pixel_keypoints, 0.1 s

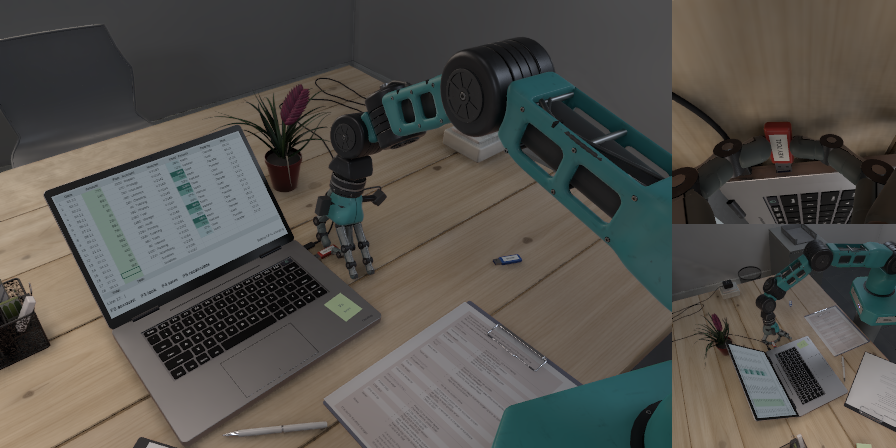R -9 49 1009, -21 86 46, 60 49 -64, 11, tips 0 -16 109, 19 87 107, 0 10 109, -19 88 107. Camera 676, 1 -78 -63

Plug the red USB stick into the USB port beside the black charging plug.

R510450501492533498499541505t500517487i500500500m500475478r500500500
